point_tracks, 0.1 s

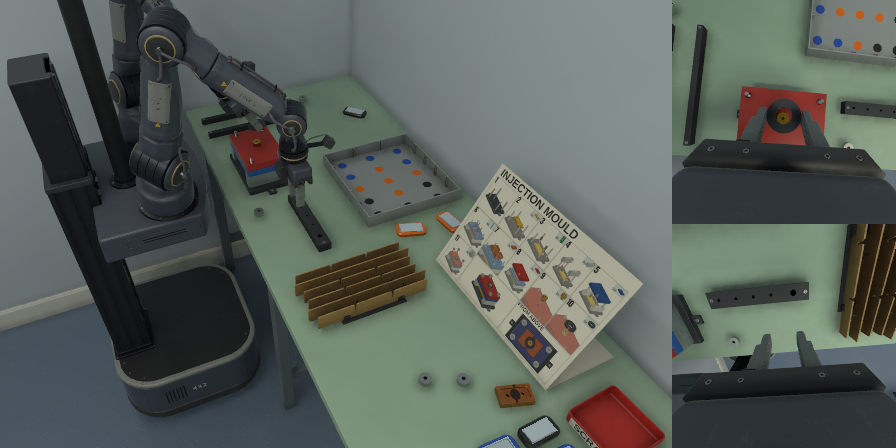R -98 -69 1417, 1 74 67, 41 61 -68, 36. L -235 -297 1639, 44 52 74, 42 60 -68, 49. Base. Camera 1058, 0 -74 -67
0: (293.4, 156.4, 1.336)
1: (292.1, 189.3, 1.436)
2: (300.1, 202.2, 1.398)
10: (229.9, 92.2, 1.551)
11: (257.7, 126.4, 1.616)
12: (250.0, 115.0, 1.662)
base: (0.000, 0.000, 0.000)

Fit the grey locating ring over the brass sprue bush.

0: (293.5, 156.5, 1.336)
1: (292.3, 189.5, 1.436)
2: (300.3, 202.3, 1.398)
10: (229.0, 101.4, 1.566)
11: (255.9, 134.1, 1.634)
12: (249.4, 124.1, 1.674)
